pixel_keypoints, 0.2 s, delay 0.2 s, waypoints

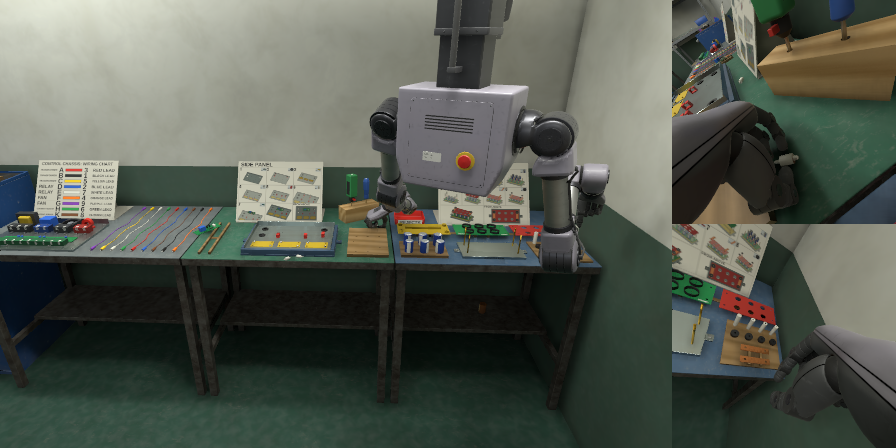R 843 -6 1468, 1 92 40, 56 -34 76, 3, tips 15 33 124, 22 60 126, 5 43 75, -11 40 66, -27 38 60. L 186 22 1994, 5 84 54, 98 7 -20, 10, tips 16 -29 108, 22 -64 109, 5 -44 75, -11 -40 66, -27 -38 59. Base. Camera 1599, -1 -92 -40

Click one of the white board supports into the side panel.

R749447499741498496741493502t500500500i500500499m500500500r500500500l500500500 L538474500541506500537506499t500496500i500505500m500499500r500500500l500500500 B501499500
